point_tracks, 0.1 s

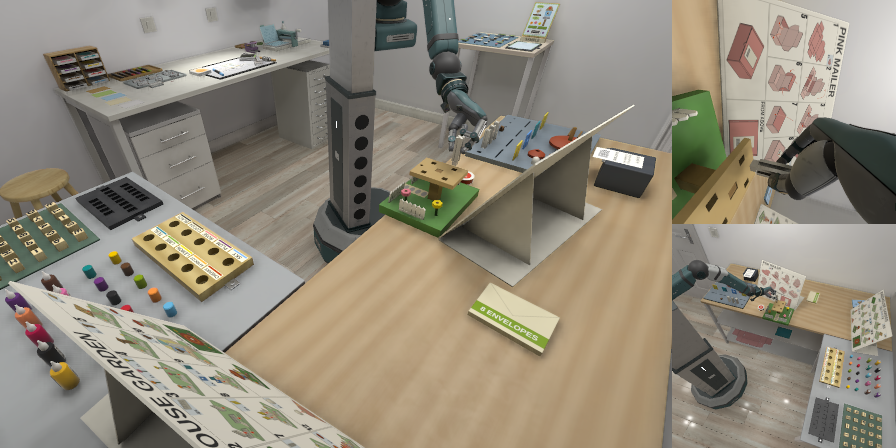R 297 -185 857, -41 90 -12, 79 29 -54, 4, tips 15 33 124, 16 59 126, 6 44 68. Base. Camera 1357, -2 -79 -62
0: (476.2, 103.6, 0.871)
1: (453.2, 145.6, 0.864)
2: (462.8, 147.4, 0.851)
3: (0.015, 0.033, 0.124)
4: (0.016, 0.059, 0.126)
5: (0.006, 0.044, 0.068)
base: (0.000, 0.000, 0.000)

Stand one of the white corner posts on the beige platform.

0: (476.4, 105.7, 0.875)
1: (454.3, 148.0, 0.867)
2: (462.4, 149.5, 0.856)
3: (0.015, 0.037, 0.123)
4: (0.016, 0.055, 0.125)
5: (0.006, 0.044, 0.067)
